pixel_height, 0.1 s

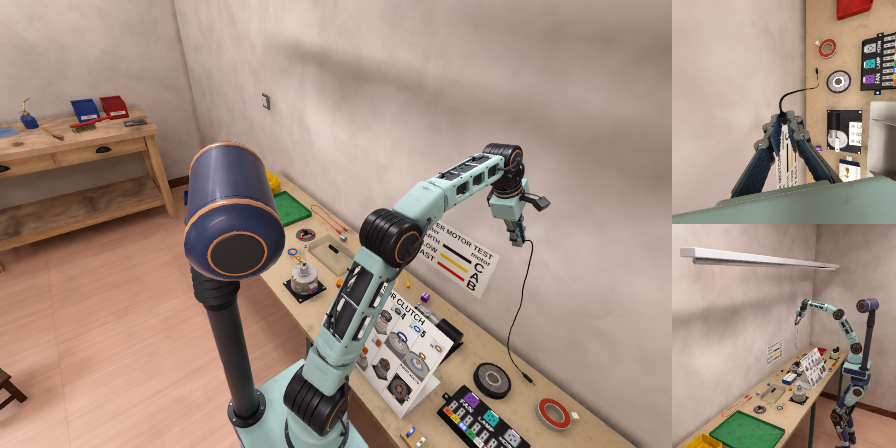R 534 539 700, 51 86 7, -55 38 -74, 12. Base. Camera 1048, 3 59 81, 100 -5 0

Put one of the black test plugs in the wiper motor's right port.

R516237510500500500488 B500500500
